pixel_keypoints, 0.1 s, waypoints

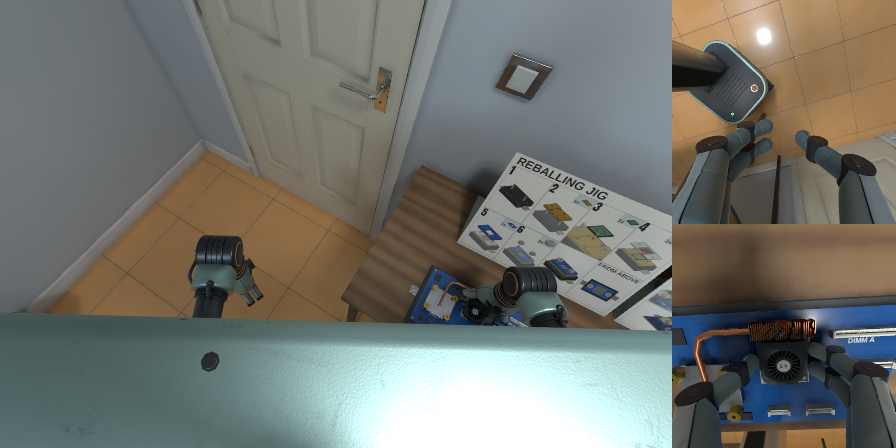R 373 222 820, -1 45 89, 85 48 -23, 53, tips 0 -36 145, 12 34 147, -12 34 147. L -224 164 798, -3 46 89, -62 -70 35, 24, tips 0 21 145, 12 -20 147, -12 -20 146. Base. Camera 872, 0 -44 -90

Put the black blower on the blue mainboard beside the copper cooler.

R663609498626612500655637499t500498500i500503500m500503500 L400572500406583502417606498t500500500i500500500m500500500 B500500500
